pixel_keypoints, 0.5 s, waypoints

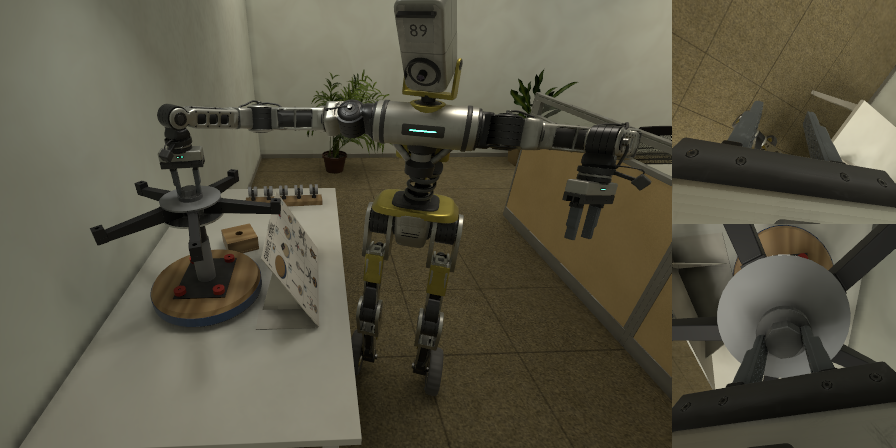R -430 -102 1064, -1 86 51, -98 9 -17, 43. L 556 22 832, -9 97 25, -90 3 -43, 52. Base. Camera 839, 1 -86 -51

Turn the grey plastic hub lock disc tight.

R345387500361448491344446508 B500500500
